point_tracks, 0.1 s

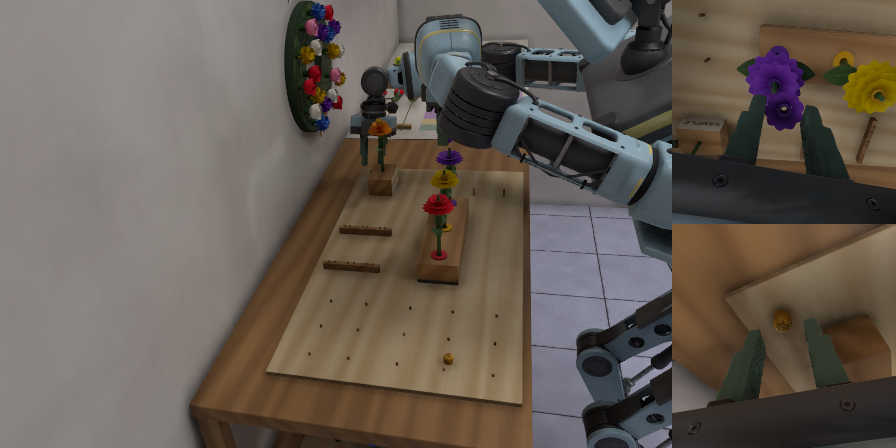R 96 -164 1574, 0 94 33, 90 15 -41, 34. L 227 -183 1236, 10 84 53, -40 52 -75, 31. Base. Camera 1545, -10 -84 -53
0: (372.7, 115.1, 1.534)
1: (362.1, 159.6, 1.585)
2: (381.1, 161.8, 1.563)
10: (444.0, 78.5, 1.173)
11: (441.2, 139.8, 1.217)
12: (447.5, 129.8, 1.255)
base: (0.000, 0.000, 0.000)

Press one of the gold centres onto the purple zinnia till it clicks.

0: (372.7, 118.9, 1.541)
1: (363.6, 163.3, 1.590)
2: (379.5, 165.2, 1.572)
10: (448.0, 79.1, 1.179)
11: (445.1, 140.0, 1.224)
12: (451.2, 130.1, 1.262)
